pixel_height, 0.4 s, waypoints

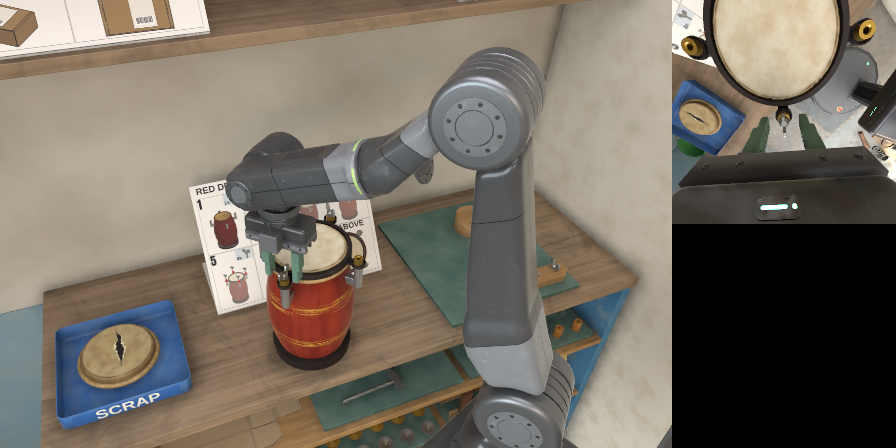R -89 671 725, 0 100 0, 92 0 -38, 42. Base. Camera 967, 0 62 79, 100 0 0

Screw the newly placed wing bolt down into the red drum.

R298264298500498500500 B500500500
